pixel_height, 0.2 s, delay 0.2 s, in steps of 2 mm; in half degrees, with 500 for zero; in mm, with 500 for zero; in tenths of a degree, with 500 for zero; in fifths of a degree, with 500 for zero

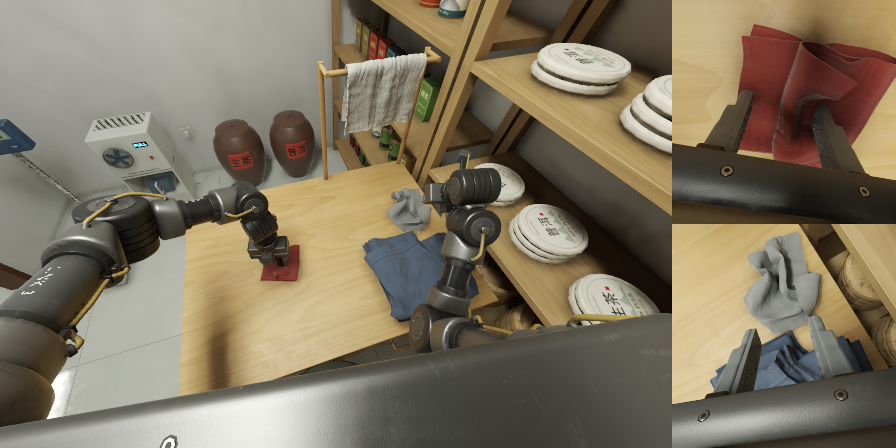R 279 525 465, 3 82 58, 100 -3 -2, 45. L -197 725 366, 0 100 0, 100 0 7, 56. Base. Head -9 54. Camera 1545, 0 81 58, 100 0 0

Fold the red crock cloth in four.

R434197510 L264262410500500500500 B500500500 E499500
